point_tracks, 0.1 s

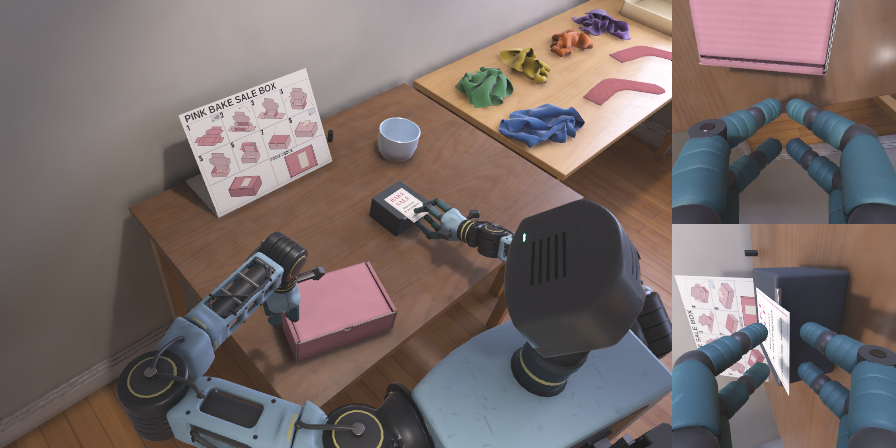R 241 -26 1432, -66 -31 69, 17 83 53, 24, tips 18 -20 131, 19 20 131, -19 20 131, -19 -20 131. L -120 183 1080, -12 58 81, 41 77 -49, 2, tips 18 9 130, 19 -9 131, -19 -9 131, -19 10 131. Base. Camera 1093, 7 -68 -73
0: (458.1, 227.2, 1.350)
1: (421.7, 206.9, 1.420)
2: (422.9, 220.2, 1.444)
3: (0.018, -0.020, 0.131)
4: (0.019, 0.020, 0.131)
5: (-0.019, 0.020, 0.131)
6: (-0.019, -0.020, 0.131)
10: (279.6, 283.0, 0.983)
11: (279.4, 315.6, 1.074)
12: (275.6, 306.5, 1.085)
13: (0.018, 0.009, 0.130)
14: (0.019, -0.009, 0.131)
15: (-0.019, -0.009, 0.131)
16: (-0.019, 0.010, 0.131)
base: (0.000, 0.000, 0.000)

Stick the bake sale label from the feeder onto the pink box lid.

0: (458.1, 227.2, 1.350)
1: (421.8, 207.7, 1.422)
2: (422.9, 219.5, 1.442)
3: (0.018, -0.015, 0.131)
4: (0.019, 0.016, 0.131)
5: (-0.019, 0.016, 0.131)
6: (-0.019, -0.015, 0.131)
10: (279.6, 283.0, 0.983)
11: (279.6, 316.0, 1.074)
12: (275.4, 306.1, 1.086)
13: (0.018, 0.010, 0.131)
14: (0.019, -0.010, 0.132)
15: (-0.019, -0.010, 0.131)
